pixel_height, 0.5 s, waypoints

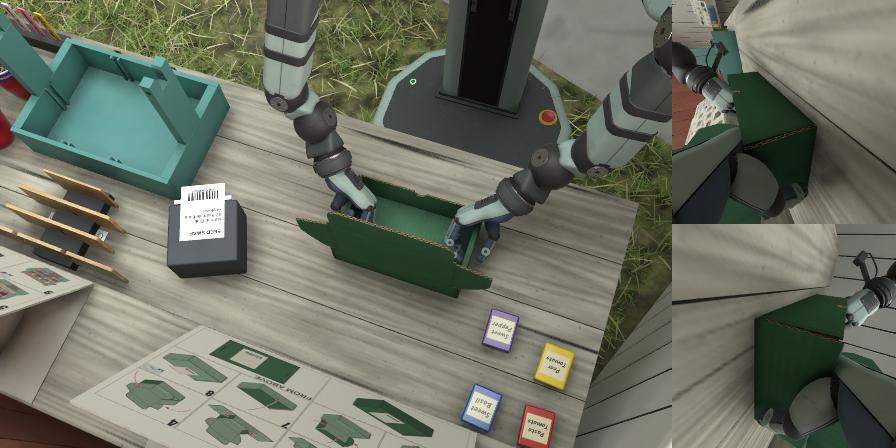R -91 1087 408, -30 67 -68, 94 8 -33, 18, tips 13 18 105, 20 49 105, 5 49 104, -9 38 52. L 109 1086 363, -16 70 -70, 96 -5 -27, 19, tips 13 -21 103, 18 -52 104, 4 -53 105, -10 -52 102. Base. Camera 1111, -10 93 36, 99 10 0

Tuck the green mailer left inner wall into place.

R347233023500500500511t500498499i500508500m500509502r502494504 L468253025500500500506t500501501i500494501m500494500r500493500 B500500500
